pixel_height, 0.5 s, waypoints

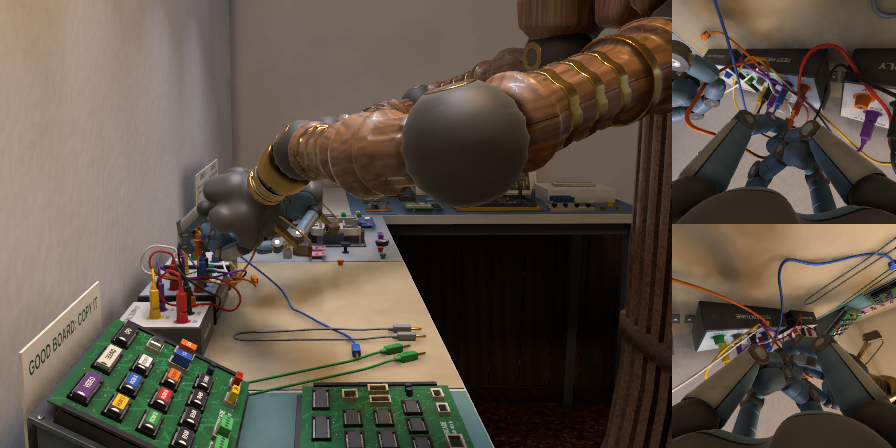R -134 271 1286, -42 59 -69, 4 -75 -67, 0, tips 0 21 146, 10 0 174, 0 -23 106, -10 0 174. L -212 257 1208, -59 59 55, 25 78 -57, 0, tips 0 -20 151, 5 0 170, 0 24 107, -19 0 179. Base. Camera 383, 0 18 98, 100 0 0

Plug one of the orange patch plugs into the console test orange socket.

R269230134t500505493i492500496m500499502r508500495 L202245126t500494493i485500488m500502506r521500488 B500500500
